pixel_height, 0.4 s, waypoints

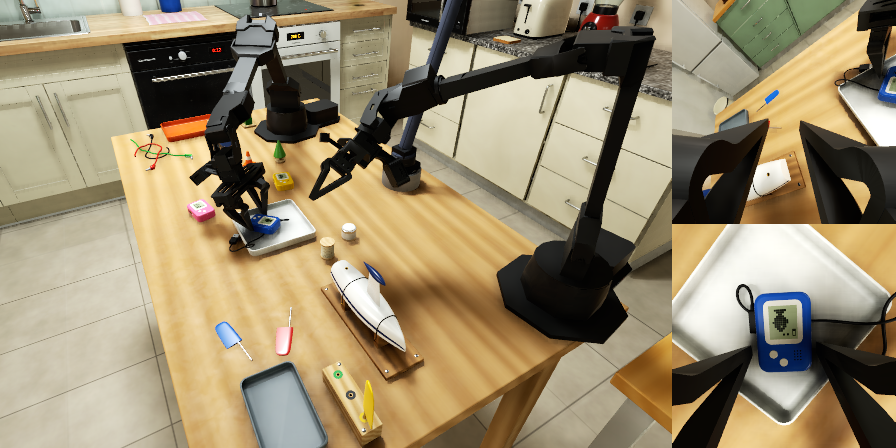R -179 529 727, 25 96 -9, -34 0 -94, 58. L -34 385 601, -62 62 -48, -12 53 84, 28. Camera 553, 0 60 80, 100 0 0

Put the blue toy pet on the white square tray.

R250190088499500500500 L316194168500500500500
